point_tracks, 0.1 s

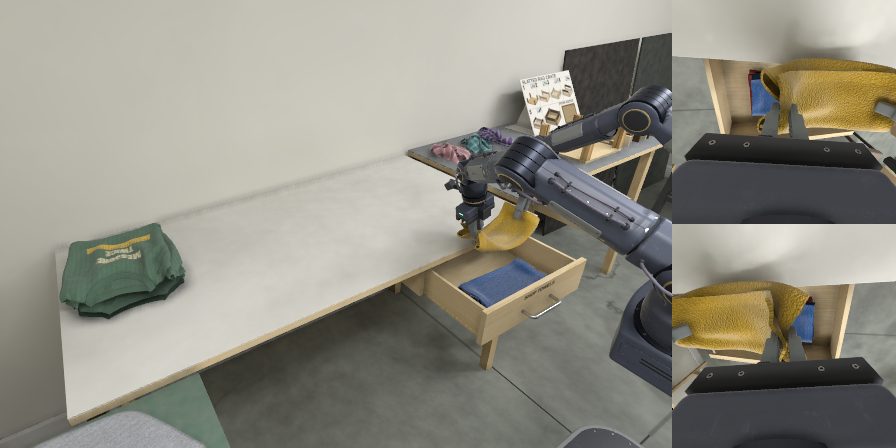R 595 -30 1376, -18 91 37, 83 -6 56, 11. L 427 25 1288, 24 77 60, 81 -50 31, 13. Base. Camera 1589, -3 -86 -50
0: (531.3, 178.6, 1.331)
1: (515.4, 213.9, 1.367)
2: (521.0, 213.4, 1.384)
10: (473.7, 199.8, 1.217)
11: (479.4, 228.6, 1.293)
12: (471.7, 234.0, 1.283)
base: (0.000, 0.000, 0.000)

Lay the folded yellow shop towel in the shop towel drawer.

0: (533.7, 180.2, 1.322)
1: (518.3, 215.7, 1.360)
2: (523.0, 215.2, 1.374)
10: (476.1, 201.3, 1.209)
11: (480.9, 230.9, 1.285)
12: (474.4, 235.4, 1.276)
